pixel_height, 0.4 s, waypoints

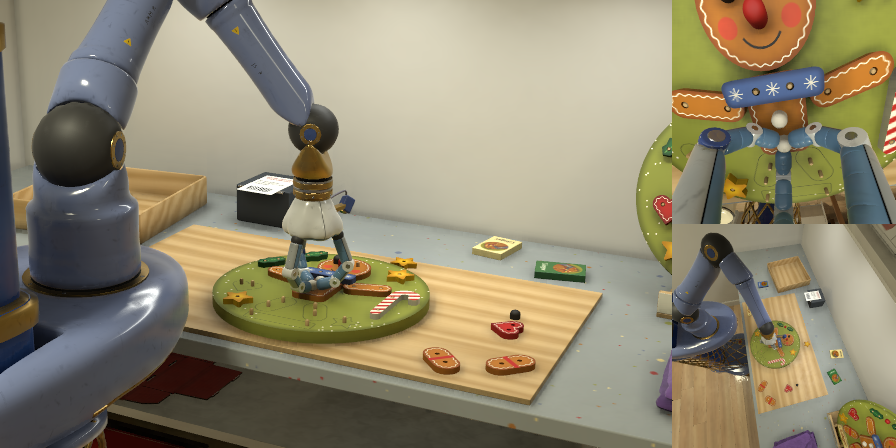R -27 609 1590, 0 100 0, 42 0 -91, 12, tips 0 -14 132, 13 6 132, -13 7 132. Base. Camera 650, 0 30 95, 100 -2 0

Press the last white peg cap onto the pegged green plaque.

R311289038499500500488t500510494i487493491m513493490 B500500500
